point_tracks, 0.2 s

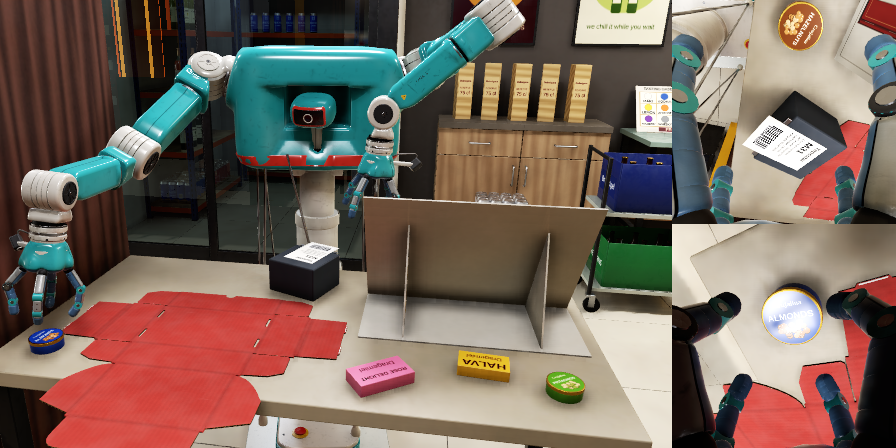R -520 152 1000, -12 98 13, 95 8 29, 79, tips 0 -46 123, 46 0 123, 0 46 123, -46 0 123. L 80 -36 1260, -10 95 30, 77 27 -57, 126, tips 0 73 123, 73 0 123, 0 -73 123, -73 0 123. Base. Camera 535, 1 -95 -31
0: (46.8, 242.5, 0.985)
1: (12.2, 307.6, 0.986)
2: (73.5, 309.3, 1.015)
3: (0.000, -0.046, 0.123)
4: (0.046, 0.000, 0.123)
5: (0.000, 0.046, 0.123)
6: (-0.046, 0.000, 0.123)
10: (377.3, 154.5, 1.224)
11: (398.0, 215.6, 1.218)
12: (345.2, 199.2, 1.302)
13: (0.000, 0.073, 0.123)
14: (0.073, 0.000, 0.123)
15: (0.000, -0.073, 0.123)
16: (-0.073, 0.000, 0.123)
base: (0.000, 0.000, 0.000)

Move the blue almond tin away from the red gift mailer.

0: (47.7, 257.8, 0.991)
1: (13.3, 322.4, 0.992)
2: (74.3, 323.7, 1.021)
10: (377.3, 154.6, 1.224)
11: (398.0, 215.7, 1.218)
12: (345.2, 199.3, 1.302)
